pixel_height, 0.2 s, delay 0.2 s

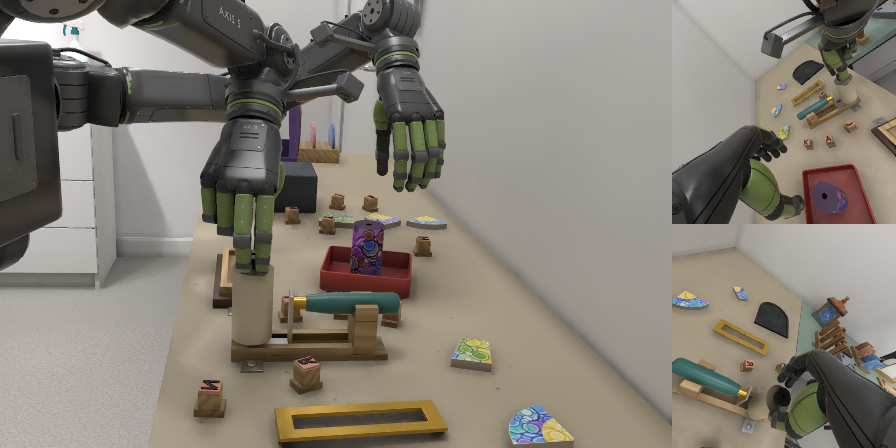R -68 240 644, 0 100 0, -2 0 -100, 37, tips 15 21 124, 23 73 125, 6 73 125, -10 39 64, -22 40 58. L 88 191 846, -1 100 0, -26 0 96, 64, tips 15 -7 124, 21 -86 126, 4 -86 125, -13 -87 121, -28 -89 109. Base. Camera 358, 2 30 95, 100 -6 0

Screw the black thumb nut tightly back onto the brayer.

R257252117500481500500t500500500i500500500m500500500r500500501l501500502 L392172167500500500499t500500500i500500500m500500500r500500500l499501500 B500500500
